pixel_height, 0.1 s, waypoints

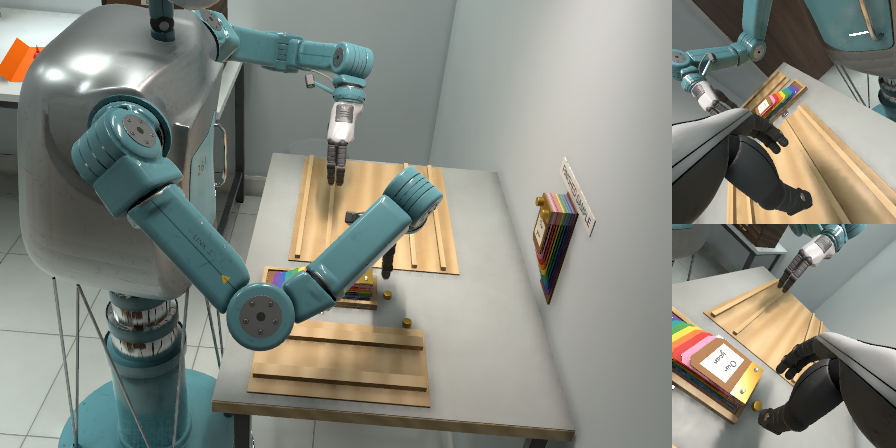R 143 724 966, -1 100 0, 8 1 100, 52, tips 15 12 124, 24 78 126, 6 81 125. L 52 710 1245, 0 100 0, 5 0 100, 65, tips 15 -7 124, 21 -86 125, 4 -86 125. Base. Camera 808, 4 56 83, 100 -7 0

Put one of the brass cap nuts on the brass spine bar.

R390263075500501500483t500510500i500495500m500489500 L334168098499499500501t500500500i500500500m500500500 B500500500
